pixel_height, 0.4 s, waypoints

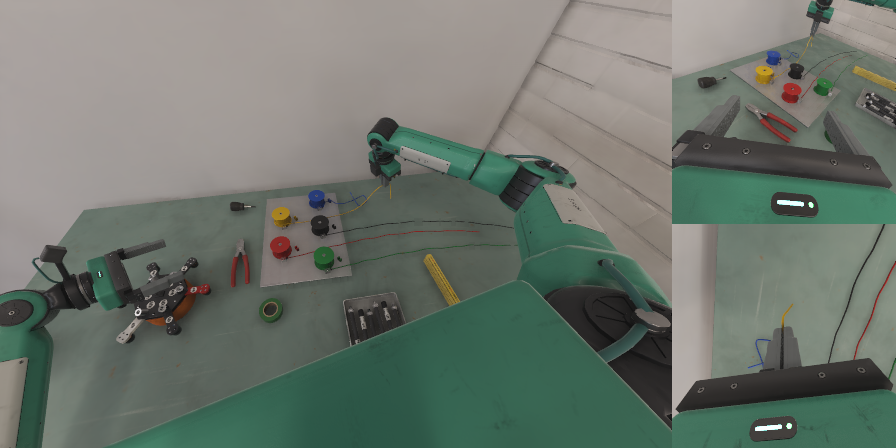R 177 526 632, 21 96 18, 51 5 -86, 1. L -388 452 268, 69 30 66, 70 -1 -72, 110. Base. Head -20 50. Camera 641, 0 77 64, 100 0 0

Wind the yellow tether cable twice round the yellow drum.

R373155226522483501499 L167259189 B500500500 E501500
